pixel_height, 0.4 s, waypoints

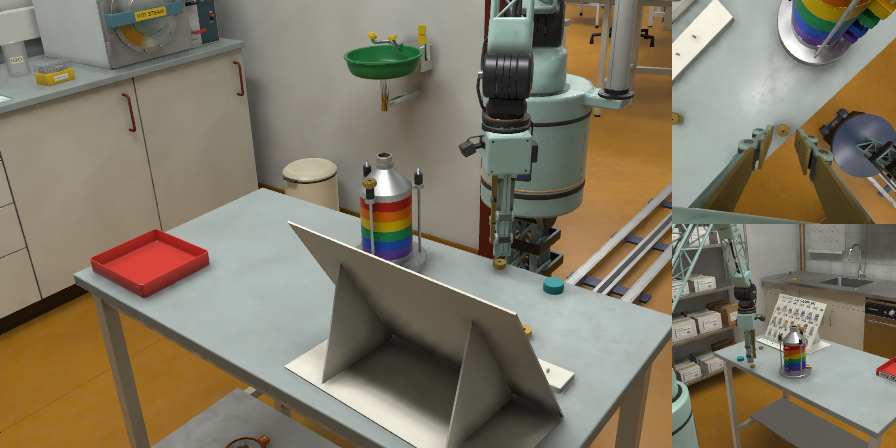R 292 687 1303, -1 100 1, 6 -1 100, 44. Base. Camera 756, -3 44 90, 100 6 0

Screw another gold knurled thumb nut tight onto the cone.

R499253033499501499500 B500500500
